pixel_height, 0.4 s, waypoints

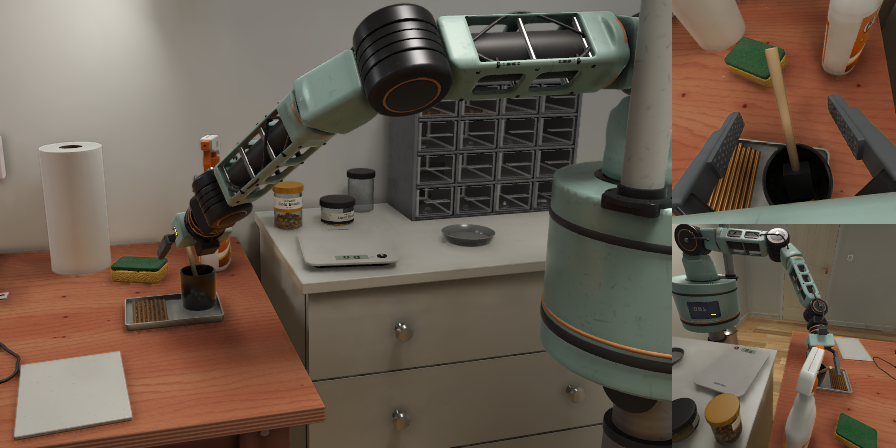R -265 413 1265, -40 59 70, 86 -1 51, 80. Camera 508, 0 28 96, 100 0 0

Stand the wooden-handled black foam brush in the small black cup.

R193227146500500500500
